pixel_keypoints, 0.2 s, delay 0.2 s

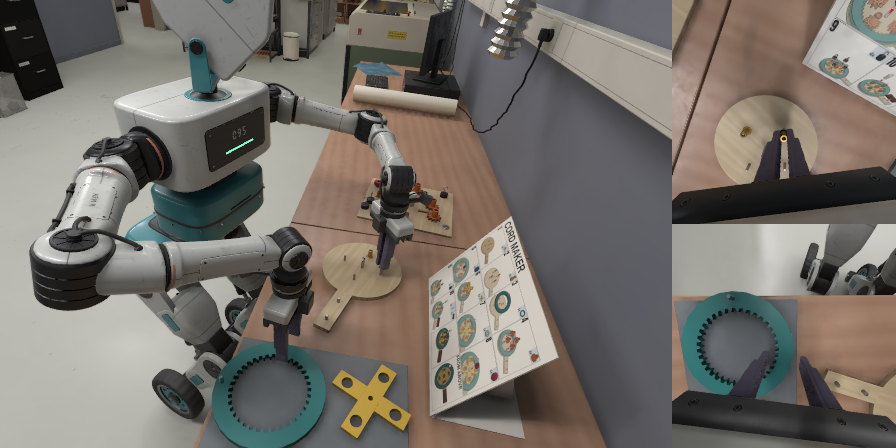R -101 251 793, -8 80 59, 30 -54 78, 56. L 127 105 1016, -8 81 59, 42 56 -72, 11. Base. Camera 730, 8 -81 -59

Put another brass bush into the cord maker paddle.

R452617500 L551505502546561506543555498 B500500500
